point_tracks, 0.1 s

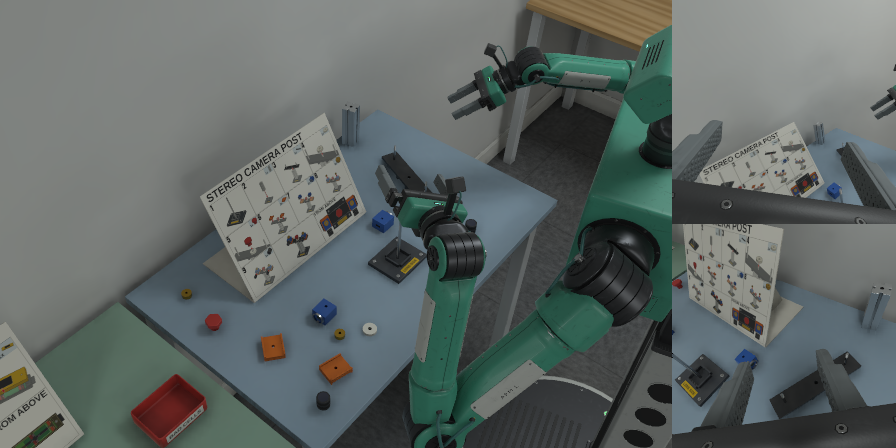R 302 -299 1903, -83 42 36, -5 -71 70, 58. L 133 -82 1330, -27 -64 72, 90 10 42, 110. Base. Camera 1444, 0 -70 -71
0: (497.5, 82.3, 1.859)
1: (456.9, 114.6, 1.875)
2: (451.9, 96.0, 1.930)
10: (434.8, 219.5, 1.243)
11: (441.0, 181.4, 1.358)
12: (378.0, 171.9, 1.303)
base: (0.000, 0.000, 0.000)

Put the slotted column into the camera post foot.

0: (480.5, 80.2, 1.887)
1: (439.0, 110.2, 1.908)
2: (436.9, 92.1, 1.963)
10: (434.5, 219.7, 1.243)
11: (440.8, 181.5, 1.358)
12: (377.8, 172.0, 1.303)
